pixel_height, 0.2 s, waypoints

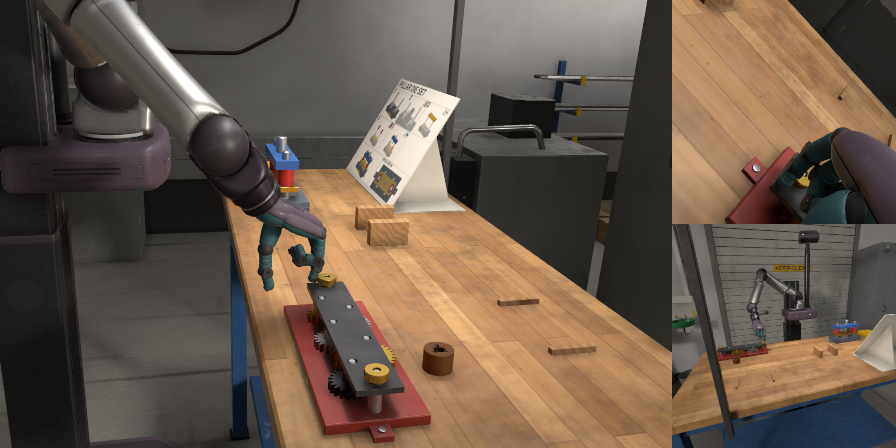R -48 379 903, 1 100 0, 89 -1 46, 38, tips 15 8 124, 17 79 125, 7 43 74, -10 40 66, -21 39 59. Base. Camera 447, 1 31 95, 100 -4 0

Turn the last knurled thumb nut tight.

R300275067500500500505t500499500i499510500m500500500r500500500l500500500 B500500500
